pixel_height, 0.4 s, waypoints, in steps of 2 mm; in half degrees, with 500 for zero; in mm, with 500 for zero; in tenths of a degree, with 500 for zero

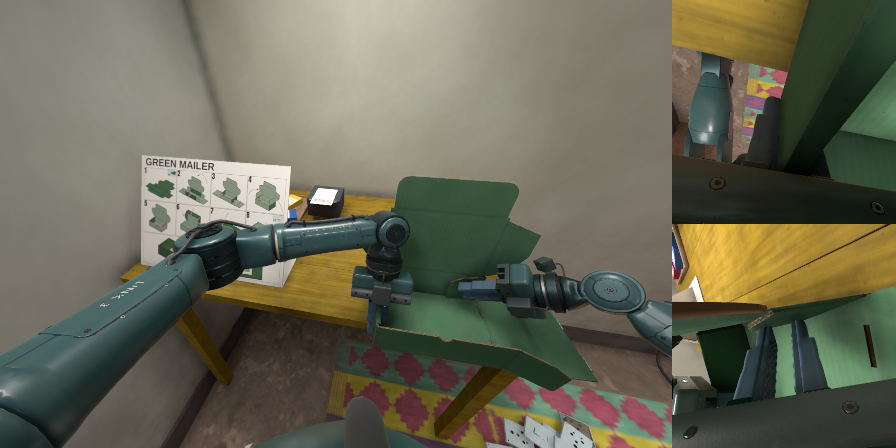R 293 412 321, -65 59 48, 60 78 -14, 14. L 81 439 251, -7 92 -39, 98 0 -18, 9. Base. Camera 1243, 0 58 81, 100 0 0

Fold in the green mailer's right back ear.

R487305413501500504500 L374328400497501501491 B500500500
